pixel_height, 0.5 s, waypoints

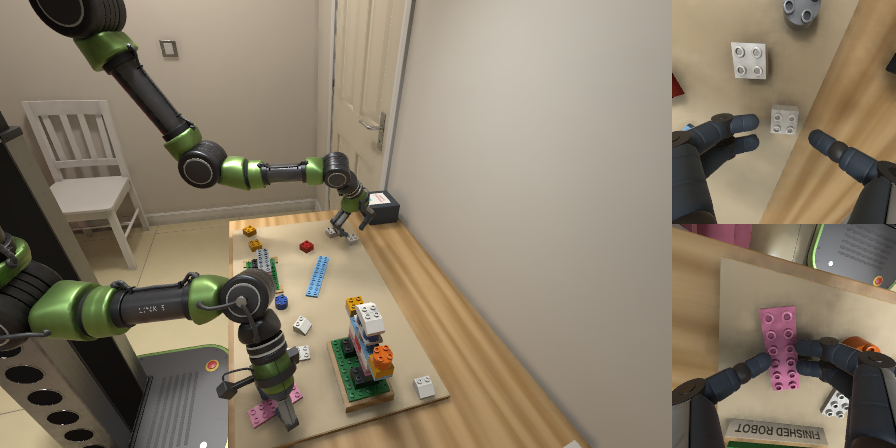R -84 585 288, -2 100 3, -57 -4 82, 23, tips 0 -21 130, 12 19 131, -12 19 131. L 78 552 796, 0 100 0, 88 0 48, 48, tips 0 33 129, 12 -32 131, -12 -32 130. Base. Camera 601, 3 55 84, 100 -5 0

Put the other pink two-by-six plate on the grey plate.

R274400024500500500483t500507497i500496498m500497498 L352232050500500500501t500500500i500500499m500500500 B500500500
